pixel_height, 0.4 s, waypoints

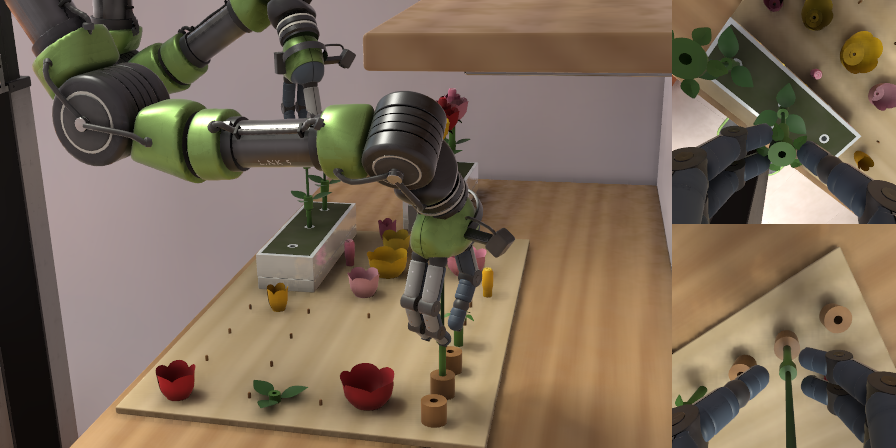R 105 450 971, 0 100 0, -66 0 -75, 22, tips 0 -20 145, 12 19 146, -12 20 146. L -58 339 1415, -1 100 1, 36 1 -93, 18, tips 0 19 145, 12 -16 147, -12 -17 147. Base. Camera 546, -1 32 95, 100 4 0

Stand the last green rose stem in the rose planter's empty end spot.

R445331087500500500498i500499500m500499500 L306163167500500500485t500496499i500504499m500502499 B500500500
